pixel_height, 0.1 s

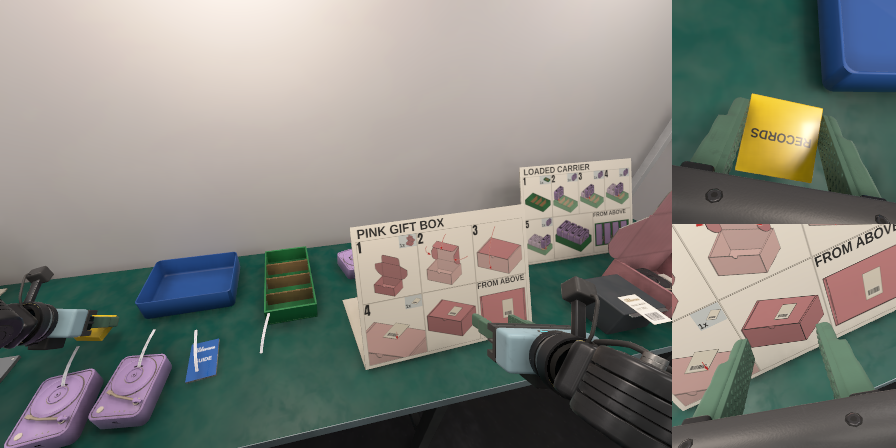R 267 381 281, 2 57 82, 100 1 -3, 50. L -521 500 371, 0 79 61, 100 1 -1, 54. Base. Camera 568, 0 55 83, 100 0 0

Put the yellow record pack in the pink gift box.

R496321187 L110318091505505499496 B500500500
